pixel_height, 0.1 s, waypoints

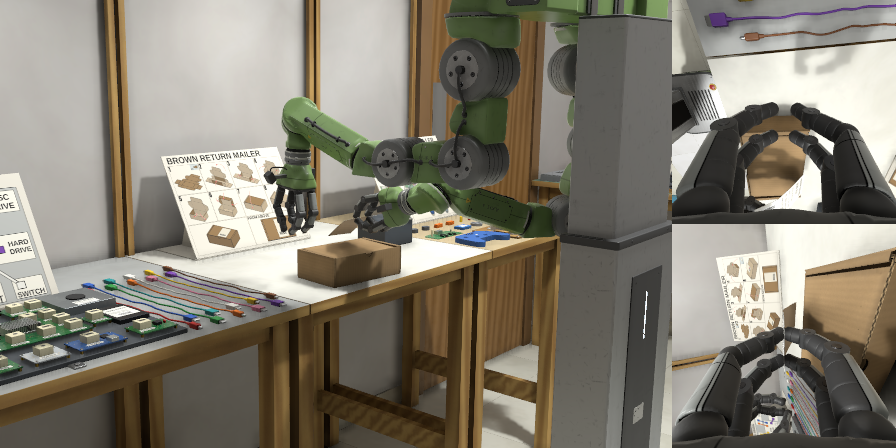R 69 351 1991, -62 34 71, 23 94 -26, 0, tips 18 -5 146, 18 6 145, -18 5 147, -18 -6 147. L -95 358 1898, -6 100 6, -66 -8 75, 12, tips 18 14 147, 18 -14 147, -18 -14 146, -18 14 147. Base. Camera 500, 0 18 98, 100 0 0

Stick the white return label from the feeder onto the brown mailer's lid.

R363216149500500500500t500512494i500483491m500480489r500521489 L318216151497500497499t500500500i500499500m500499501r500500501 B500500500
